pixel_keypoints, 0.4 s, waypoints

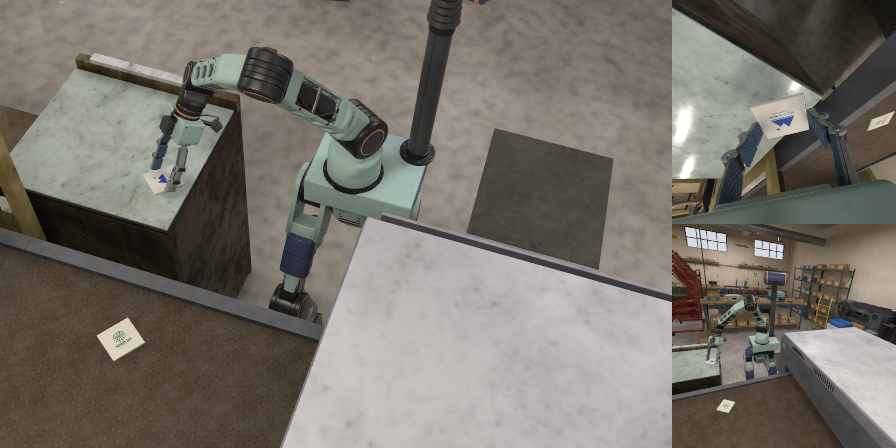R -428 -124 1942, -41 76 51, 52 65 -55, 79. Camera 1589, 5 -59 -80

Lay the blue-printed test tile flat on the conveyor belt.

R341416466319461464334494465
